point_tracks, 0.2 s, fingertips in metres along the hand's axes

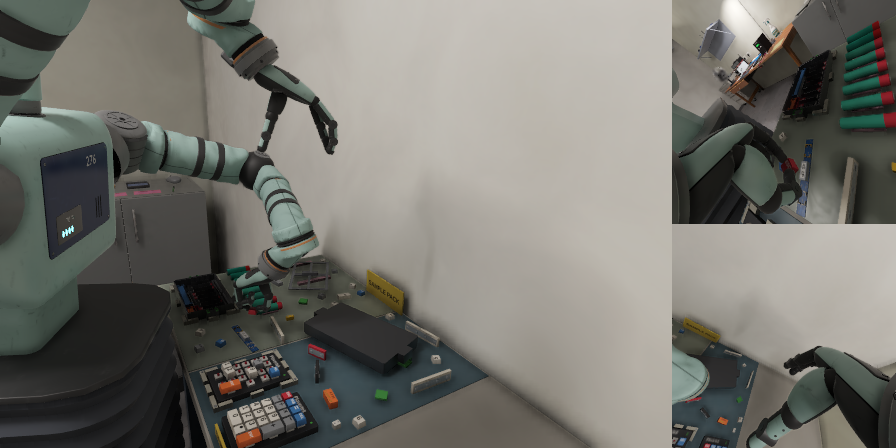R -60 -117 607, -2 95 30, 99 -1 12, 81, tips 13 -10 103, 18 89 104, 3 90 105. L -174 184 845, -2 95 30, 99 7 -14, 5, tips 15 -26 90, 15 -50 92, 6 -37 54. Base. Camera 1297, 2 -95 -30
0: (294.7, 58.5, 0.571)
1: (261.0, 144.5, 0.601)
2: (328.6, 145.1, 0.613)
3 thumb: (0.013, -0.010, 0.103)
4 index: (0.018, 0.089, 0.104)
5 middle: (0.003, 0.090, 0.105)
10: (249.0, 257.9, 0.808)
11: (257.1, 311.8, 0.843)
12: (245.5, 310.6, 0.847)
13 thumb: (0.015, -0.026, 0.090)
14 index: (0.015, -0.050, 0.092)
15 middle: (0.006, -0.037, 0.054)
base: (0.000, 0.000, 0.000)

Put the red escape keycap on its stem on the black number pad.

0: (294.2, 58.3, 0.570)
1: (260.6, 144.3, 0.600)
2: (328.2, 145.0, 0.613)
10: (251.8, 264.1, 0.780)
11: (258.2, 320.2, 0.813)
12: (250.1, 317.7, 0.821)
13 thumb: (0.015, -0.029, 0.089)
14 index: (0.015, -0.046, 0.090)
